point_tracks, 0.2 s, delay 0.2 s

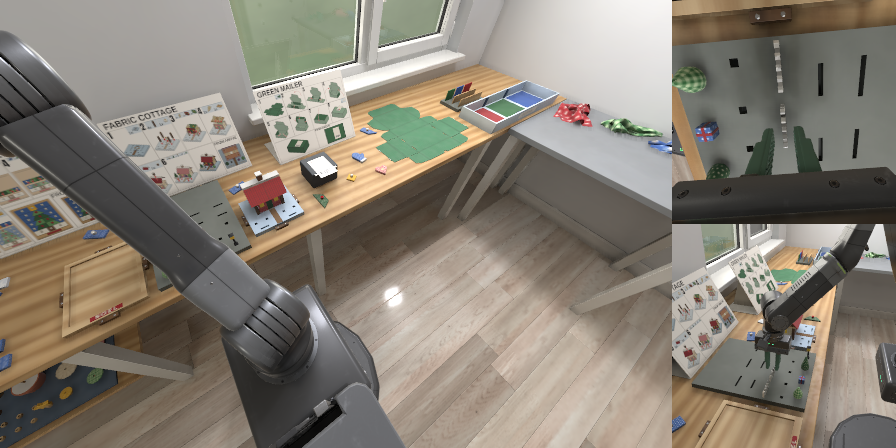R -515 29 777, 0 60 80, -55 -67 50, 22. Base. Camera 706, 0 -60 -80
0: (154.7, 207.8, 0.681)
1: (178.4, 236.3, 0.766)
2: (175.6, 227.4, 0.787)
base: (0.000, 0.000, 0.000)

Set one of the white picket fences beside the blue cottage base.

0: (158.1, 210.1, 0.692)
1: (180.8, 238.1, 0.777)
2: (178.1, 229.4, 0.798)
